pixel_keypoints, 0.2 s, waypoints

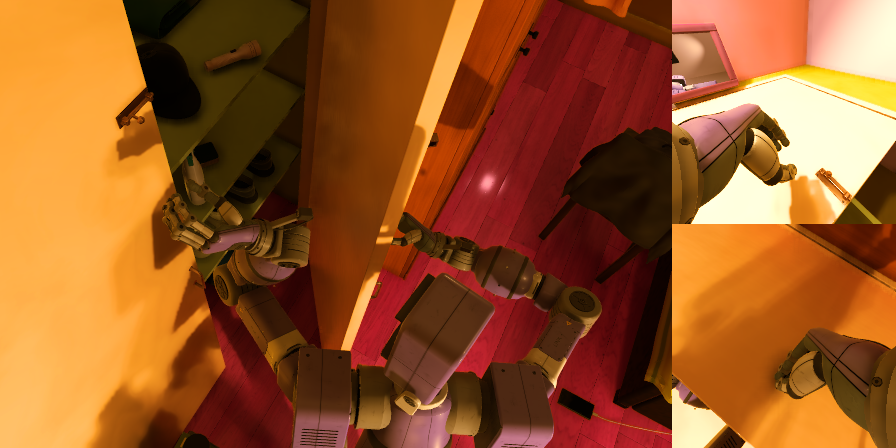R 106 31 1376, -87 29 -40, -39 -90 21, 0, tips 15 41 123, 21 51 125, 4 49 124, -12 50 121. L -238 -47 930, -66 -72 -23, 37 -57 74, 30, tips 15 -26 124, 21 -70 125, 4 -71 125, -12 -72 122. Camera 2366, 9 -48 -87

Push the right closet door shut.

R546498494504525493501513493t501503499i500498499m500499501r500501500 L395570521353481514337508507t500502501i500499501r500500500
